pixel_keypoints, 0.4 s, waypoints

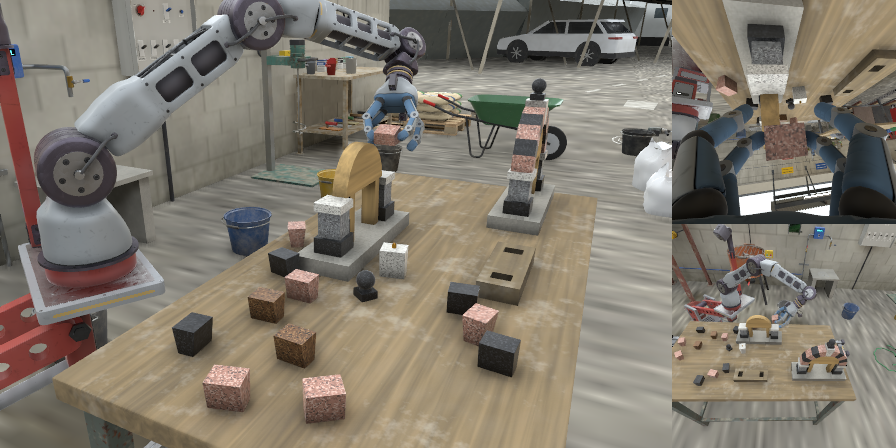R 113 -178 1124, -17 89 -41, 95 3 -32, 68, tips 18 -42 147, 18 42 146, -18 28 146, -18 -29 146. Base. Camera 423, 0 -94 -35

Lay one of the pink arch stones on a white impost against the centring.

R555332530528397529570395526t500500500i500500500m500484495r500517495 B500500500
